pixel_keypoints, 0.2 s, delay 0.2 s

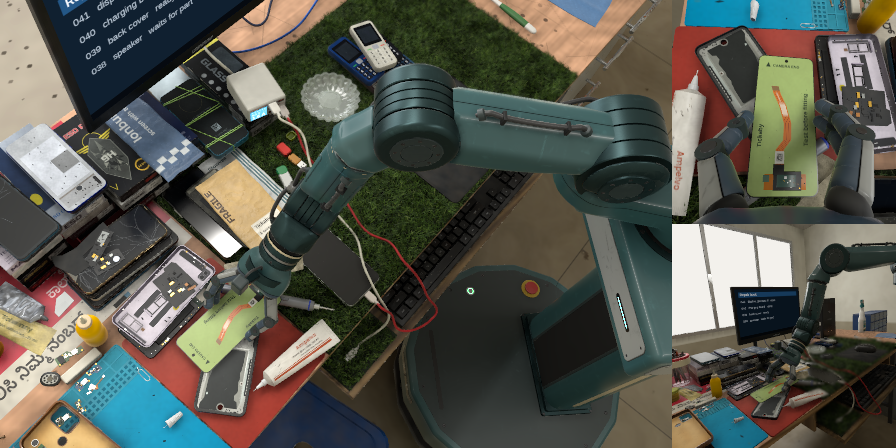R -154 138 954, -55 73 41, -76 -64 12, 61, tips 0 -39 122, 10 37 123, -10 37 123. Camera 955, 10 -44 -89

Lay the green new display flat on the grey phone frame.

R438552501416661502378611501t500500500i500493500m500493500
